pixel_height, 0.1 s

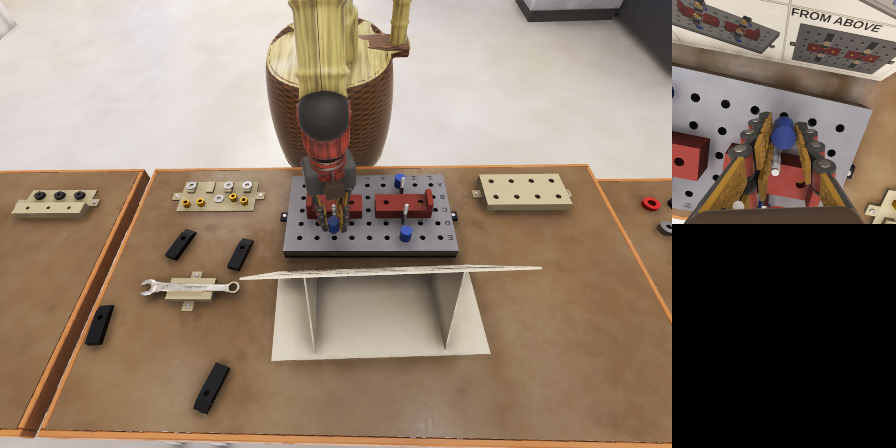R -30 616 455, 0 100 1, -97 1 -24, 24. Base. Camera 709, -3 81 59, 100 4 0

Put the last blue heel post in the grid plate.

R333223082499500500495
